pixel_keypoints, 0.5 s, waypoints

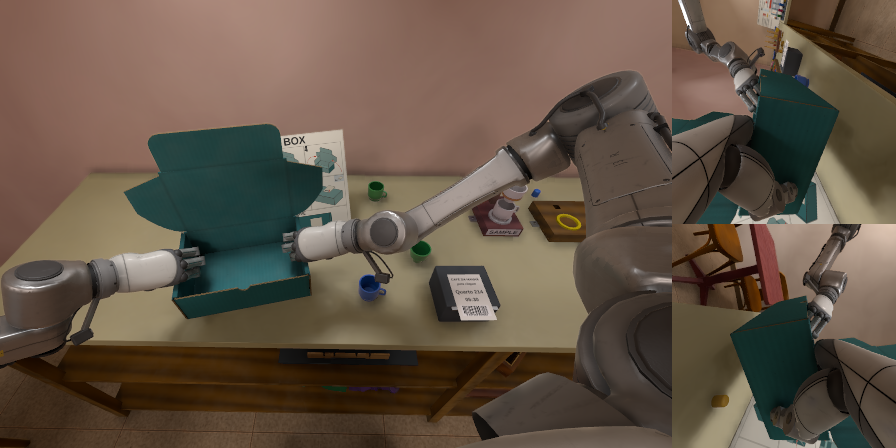R -75 56 684, -37 6 93, -92 12 -38, 4, tips 17 42 133, 24 62 135, 7 63 135, -12 64 131. L -314 92 642, 2 0 100, -98 19 2, 4, tips 17 -42 132, 24 -62 134, 6 -63 134, -11 -64 131. Base. Head -22 46. Camera 674, 0 -69 -72

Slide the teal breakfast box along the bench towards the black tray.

R483537500469534498462537502t503526488i498484493m499492496r501496499 L317579501347564501356562501t502477490i498513495m500505498r500505498 B439347510
